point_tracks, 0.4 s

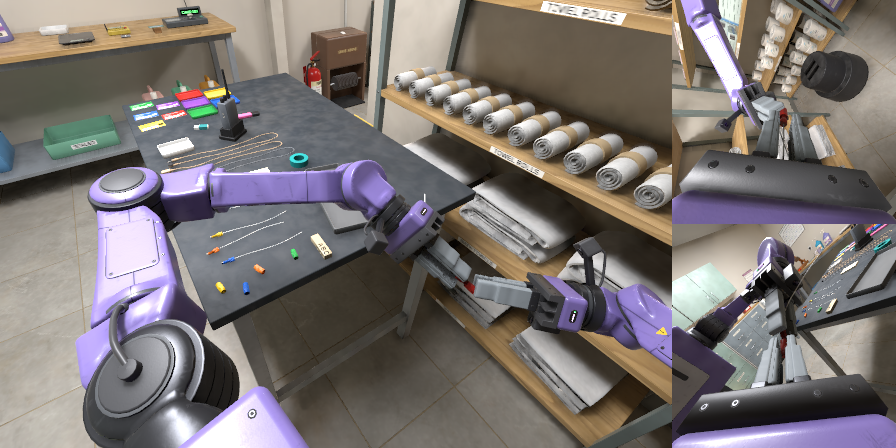R 229 98 509, -96 -16 21, 24 -19 95, 11. L 190 80 517, 73 68 -6, -43 53 73, 18. Camera 556, 0 -74 -68
0: (566.9, 302.5, 0.484)
1: (483.5, 289.7, 0.495)
2: (479.8, 282.4, 0.524)
10: (398.3, 222.0, 0.523)
11: (446.5, 278.0, 0.530)
12: (463.2, 268.1, 0.503)

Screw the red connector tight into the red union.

0: (567.0, 302.7, 0.484)
1: (483.2, 289.0, 0.497)
2: (480.2, 283.1, 0.521)
10: (397.3, 222.3, 0.523)
11: (447.0, 281.9, 0.513)
12: (461.2, 264.0, 0.520)
